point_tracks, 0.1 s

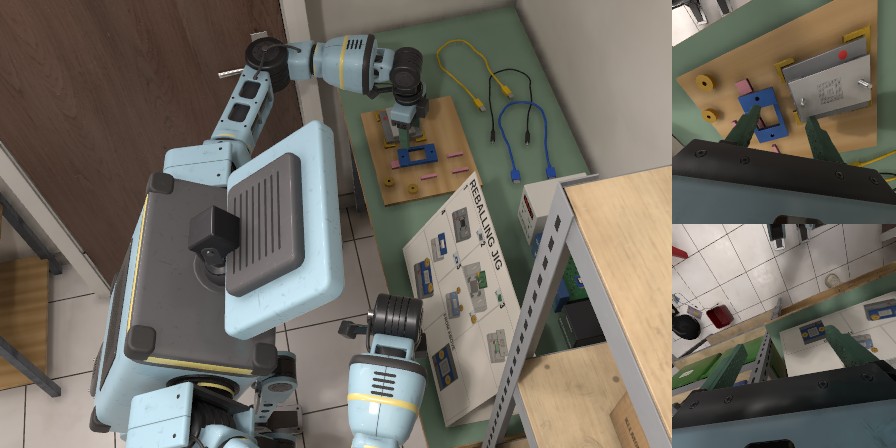R 113 253 1325, 9 52 85, -2 -85 53, 110. L 181 -221 1829, 12 59 80, 40 -76 51, 64. Base. Camera 2363, -9 -52 -85
0: (397.9, 339.9, 1.223)
1: (401.3, 402.7, 1.290)
2: (396.7, 332.5, 1.359)
10: (407.3, 96.1, 1.733)
11: (415.5, 120.1, 1.850)
12: (403.4, 144.2, 1.807)
base: (0.000, 0.000, 0.000)

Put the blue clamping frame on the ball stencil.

0: (397.9, 340.0, 1.223)
1: (401.3, 402.7, 1.290)
2: (396.8, 332.4, 1.359)
10: (410.9, 103.2, 1.724)
11: (413.5, 127.6, 1.843)
12: (413.9, 152.5, 1.792)
